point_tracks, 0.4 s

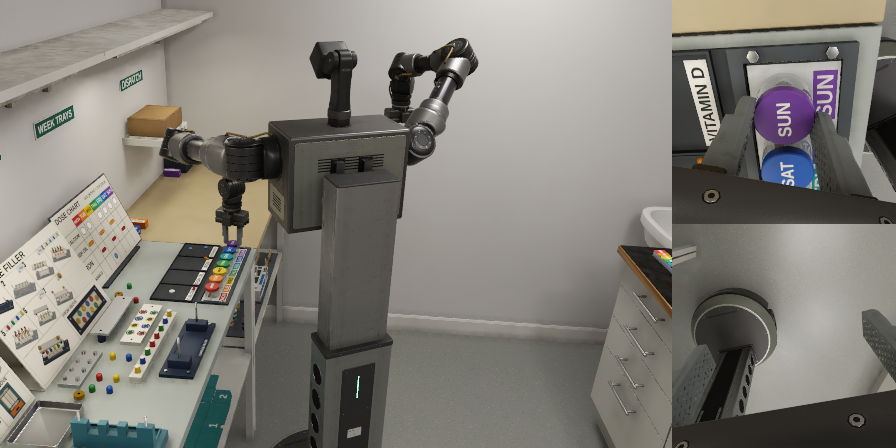R 230 -313 2307, -5 91 41, 91 -12 39, 110. L -373 61 2225, -5 91 41, 94 18 -28, 42. Base. Camera 1932, 5 -91 -41
0: (399.5, 107.7, 2.258)
1: (381.2, 140.6, 2.282)
2: (411.6, 138.1, 2.332)
10: (231.1, 209.5, 2.176)
11: (239.4, 241.6, 2.216)
12: (224.0, 238.4, 2.234)
base: (0.000, 0.000, 0.000)

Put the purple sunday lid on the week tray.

10: (231.0, 209.9, 2.176)
11: (240.8, 242.3, 2.215)
12: (222.7, 238.5, 2.236)
